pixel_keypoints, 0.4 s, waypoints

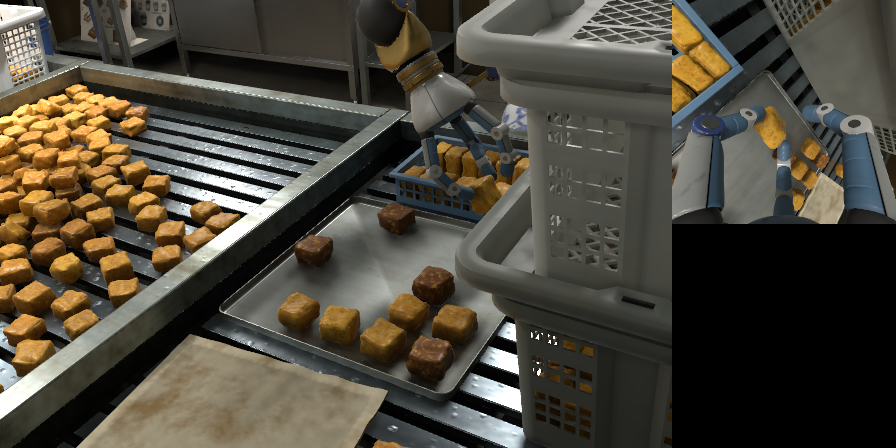R 200 -63 978, 54 84 4, -29 22 -93, 50, tips 0 -32 146, 28 16 146, -29 17 147. Base. Camera 590, -10 -85 -51

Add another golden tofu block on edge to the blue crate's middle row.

R603288644665363619662363630t500501500i500500500m502499500 B500500500
